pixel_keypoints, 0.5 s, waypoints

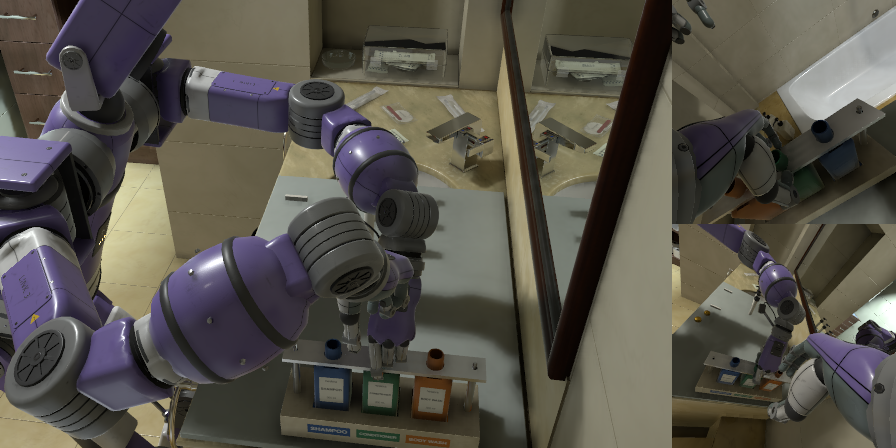R 37 117 800, 1 80 60, 47 -53 70, 50, tips 15 14 124, 23 79 125, 7 79 126, -10 40 66. L 65 202 1008, -3 79 61, 15 -60 79, 24, tips 17 -20 107, 17 -72 108, 6 -45 62, -10 -43 56. Base. Camera 921, 0 -80 -60

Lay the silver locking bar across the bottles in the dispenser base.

R533528500516678498544618502t500499499i500500500m500500500r500500500 L549616501544683504541724498t499505502i499493501m500501508r500503506
